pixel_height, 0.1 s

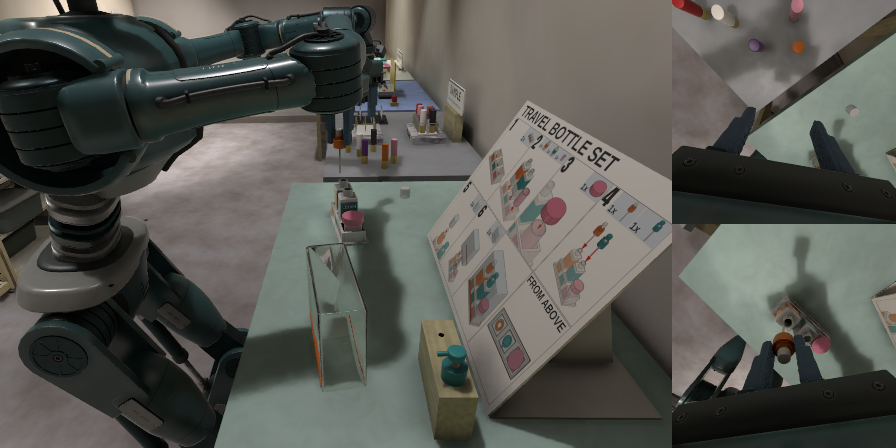R 2 249 862, 0 100 1, 89 0 -45, 26. L 59 250 1115, 0 100 0, 62 0 -79, 69. Base. Camera 428, -1 46 89, 100 2 0

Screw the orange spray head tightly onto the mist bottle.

R342143167499500500492 B500500500
